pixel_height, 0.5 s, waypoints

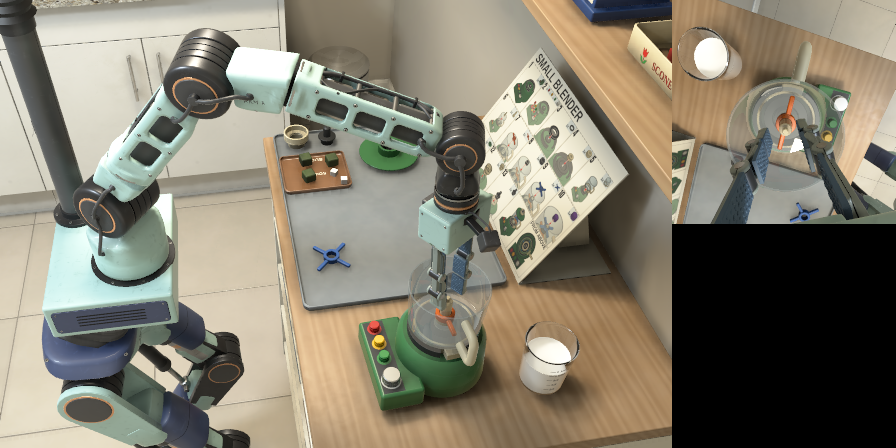R 183 885 764, 5 100 -5, -73 0 -68, 37. Base. Camera 1080, 0 70 72, 100 0 0

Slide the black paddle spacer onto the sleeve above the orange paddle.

R462218261504530503506 B500500500
